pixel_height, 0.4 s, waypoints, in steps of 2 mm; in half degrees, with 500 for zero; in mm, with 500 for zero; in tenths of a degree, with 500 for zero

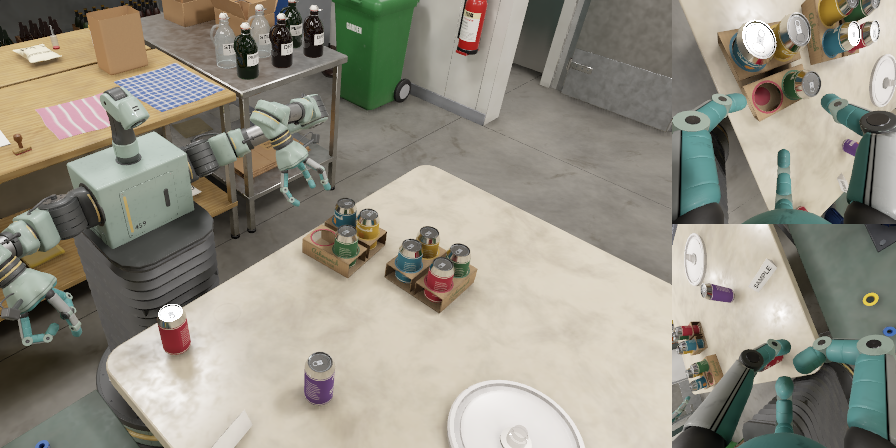R -472 858 704, 61 77 -16, -75 63 20, 10, tips 0 1 147, 17 10 108, -16 10 108. L -25 885 1249, 52 83 -23, 75 -56 -35, 93, tips 0 54 147, 48 -27 146, -47 -28 146. Base. Camera 2012, 3 63 78, 100 -5 0

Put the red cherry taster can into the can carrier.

R073329577500500500500t500501500i500500500m500500500 L264212568500537503501t500500500i500500500m500500500 B500500500
